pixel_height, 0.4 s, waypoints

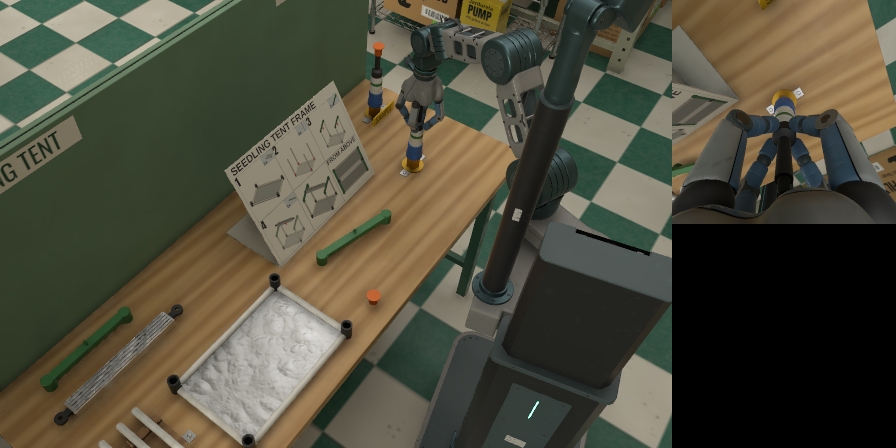R 227 1169 1326, -1 100 0, 91 0 -42, 26, tips 0 -21 157, 22 0 158, 0 23 157, -23 0 157. Base. Camera 1336, 0 77 64, 100 0 0

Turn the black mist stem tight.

R417121168500504500485t500507497i490500495m500490495r510500495 B500500500
